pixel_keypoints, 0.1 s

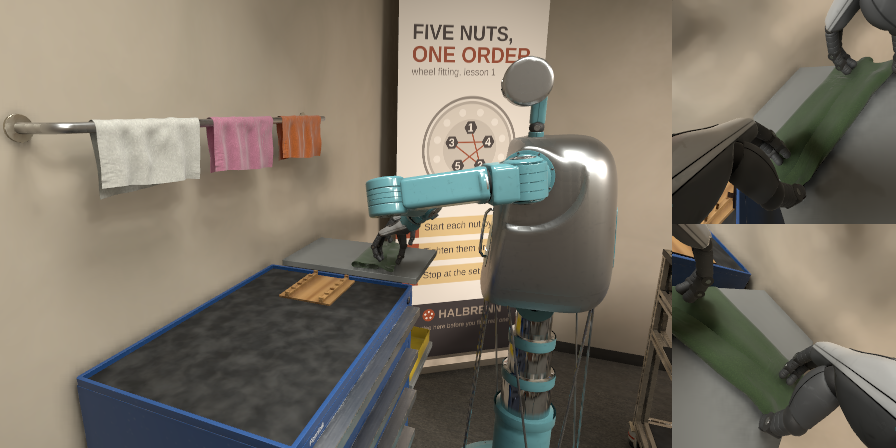R 229 57 1565, -5 96 27, -95 -13 30, 56, tips 15 11 125, 21 82 125, 4 82 125. L 168 108 1380, -5 96 28, 87 18 -46, 41, tips 15 -19 124, 21 -75 125, 4 -74 125. Base. Camera 1439, -1 -97 -24

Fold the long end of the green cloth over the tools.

R566474500t500500500i500500500m500500500 L555495500t500500500i500500500m500499500 B500500500
